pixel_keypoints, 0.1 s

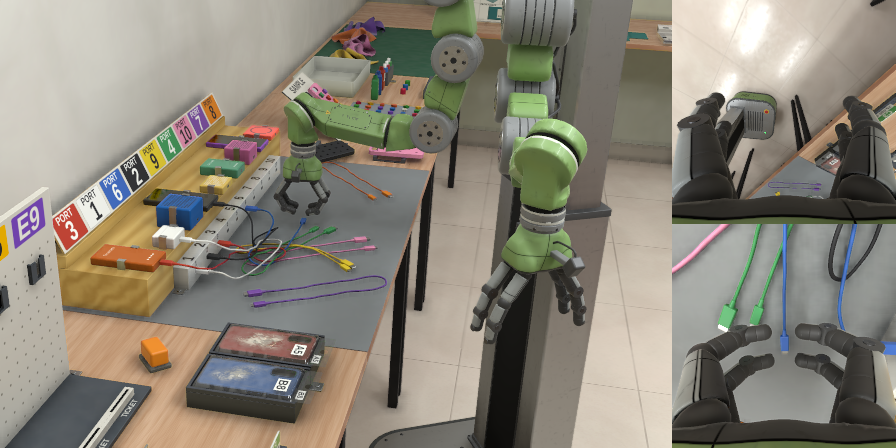R -83 -28 2167, -3 91 40, -99 -9 12, 22, tips 18 -19 131, 18 19 130, -18 20 130, -18 -19 130. L 277 138 1278, -3 91 41, -93 13 -36, 126, tips 18 74 147, 18 -74 147, -18 -74 147, -18 74 147. Base. Camera 893, 3 -91 -41

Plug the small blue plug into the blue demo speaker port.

R466414501472484502458481501t500500500i500501500m500500500r500500500 L700529500 B500500500
